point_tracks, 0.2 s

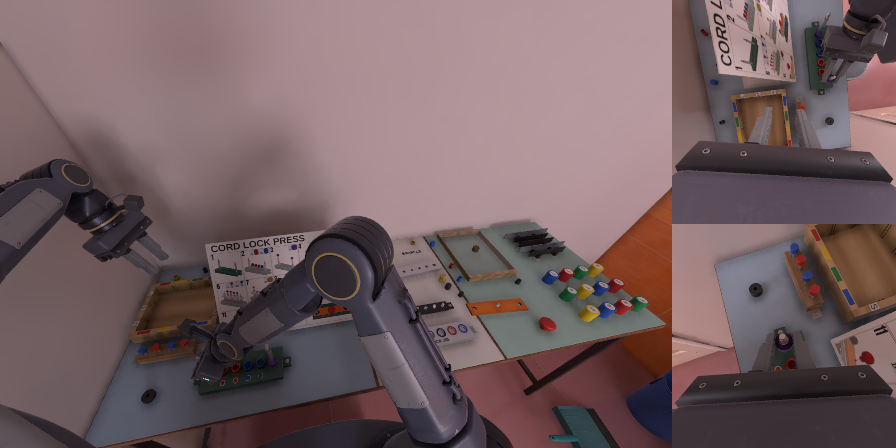R -327 338 590, -64 55 53, 8 -64 76, 22. L -419 89 563, 34 73 60, -3 64 -77, 31. Base. Camera 735, 0 -77 -64
0: (220.5, 347.6, 0.527)
1: (196.8, 370.9, 0.574)
2: (205.5, 352.2, 0.606)
10: (109.4, 224.1, 0.492)
11: (148.6, 270.1, 0.544)
12: (161.8, 253.2, 0.583)
base: (0.000, 0.000, 0.000)

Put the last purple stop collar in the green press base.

0: (221.0, 348.5, 0.529)
1: (199.6, 366.6, 0.585)
2: (203.8, 357.6, 0.600)
10: (109.5, 224.0, 0.492)
11: (148.7, 270.0, 0.544)
12: (161.9, 253.2, 0.583)
